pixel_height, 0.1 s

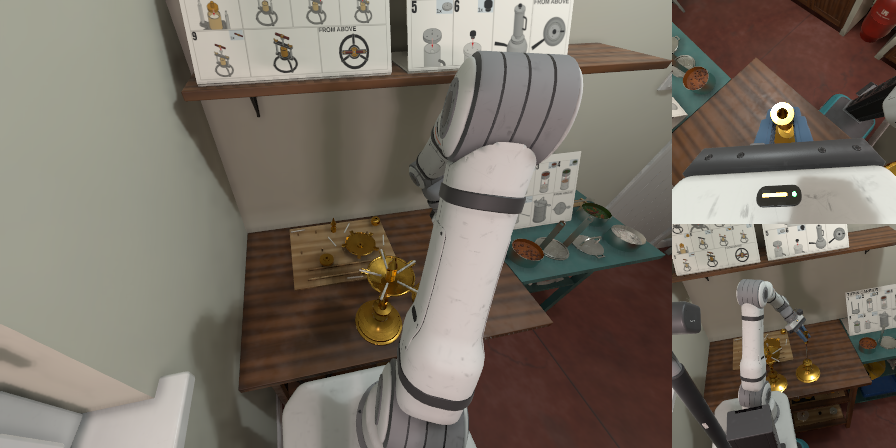R 339 521 453, 54 77 -34, -52 -1 -85, 22. Base. Camera 823, 0 71 71, 100 0 0

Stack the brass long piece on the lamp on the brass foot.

R461247280500500500487
